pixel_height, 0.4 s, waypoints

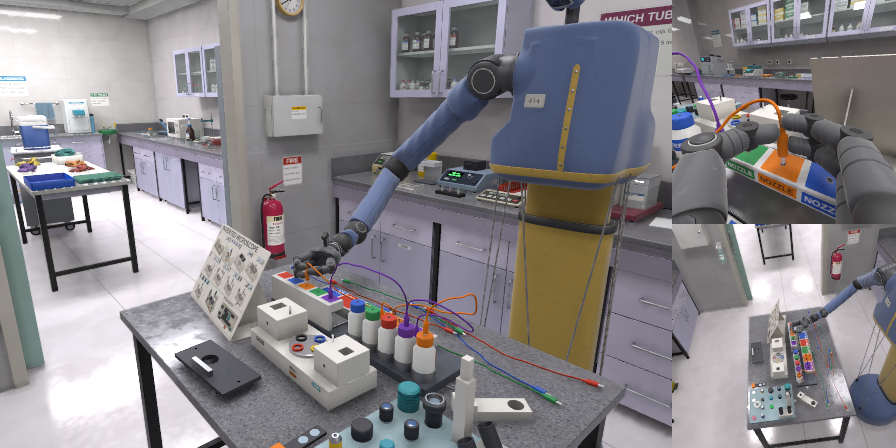R -99 534 1350, -43 5 -90, -90 6 44, 4, tips 0 -16 159, 15 6 161, -15 14 161. Base. Camera 690, 0 27 96, 100 1 0

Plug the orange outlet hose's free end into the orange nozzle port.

R304273152500500500496t500506497i500495498m500494497 B500500500
